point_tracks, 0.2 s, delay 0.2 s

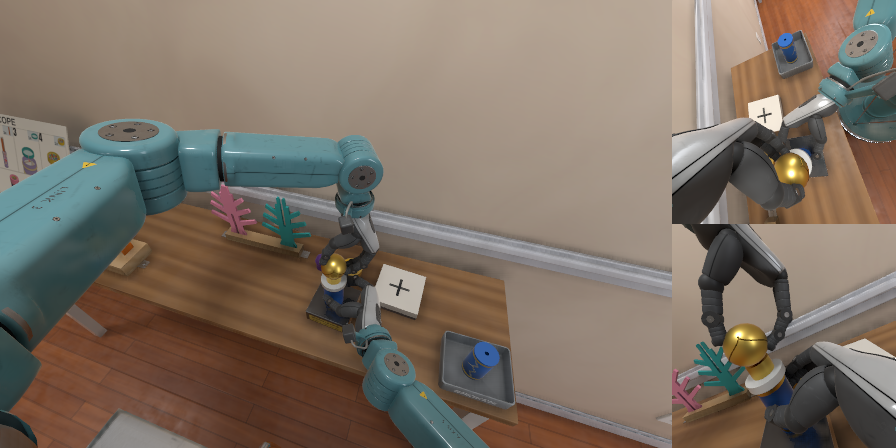R -1 145 642, -73 -14 66, 61 -56 55, 35, tips 14 23 124, 20 73 125, 4 72 125. L 1 79 579, -59 63 50, -79 -33 -52, 40, tips 15 -20 124, 21 -75 125, 4 -74 126. Base. Camera 1423, 0 -70 -71
0: (380.4, 307.6, 0.562)
1: (326.7, 298.0, 0.627)
2: (342.0, 280.8, 0.657)
3: (0.014, 0.023, 0.124)
4: (0.020, 0.073, 0.125)
5: (0.004, 0.072, 0.125)
10: (375.5, 224.8, 0.519)
11: (323.1, 258.9, 0.564)
12: (347.0, 266.7, 0.595)
13: (0.015, -0.020, 0.124)
14: (0.021, -0.075, 0.125)
15: (0.004, -0.074, 0.126)
base: (0.000, 0.000, 0.000)

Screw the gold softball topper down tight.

0: (380.2, 308.4, 0.564)
1: (329.0, 296.6, 0.633)
2: (340.2, 284.0, 0.656)
3: (0.016, 0.058, 0.111)
4: (0.020, 0.046, 0.117)
5: (0.004, 0.059, 0.121)
10: (364.3, 254.4, 0.472)
11: (327.6, 254.6, 0.577)
12: (340.3, 273.6, 0.578)
13: (0.016, -0.036, 0.121)
14: (0.020, -0.064, 0.123)
15: (0.005, -0.067, 0.124)
